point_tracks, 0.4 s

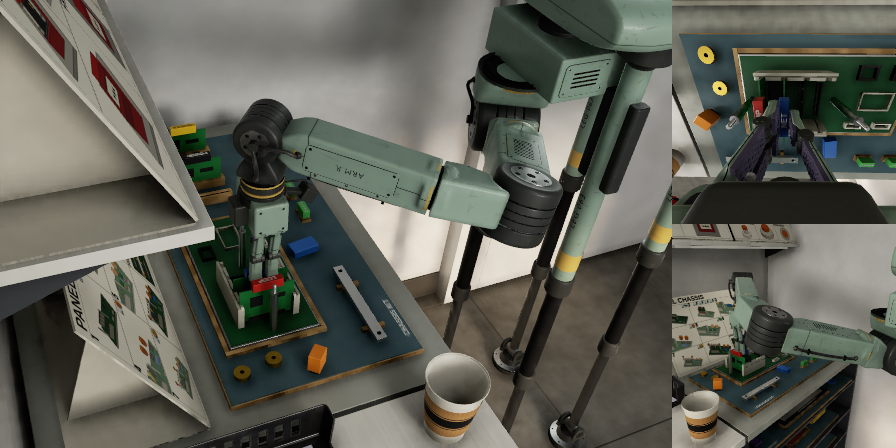R -117 64 1191, -8 77 63, -41 -60 69, 11. Base. Camera 932, 8 -76 -64
0: (261.1, 203.2, 1.115)
1: (263.4, 270.3, 1.180)
2: (256.6, 257.5, 1.202)
base: (0.000, 0.000, 0.000)

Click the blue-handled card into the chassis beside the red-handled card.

0: (260.5, 203.3, 1.115)
1: (264.5, 273.6, 1.175)
2: (254.4, 254.5, 1.206)
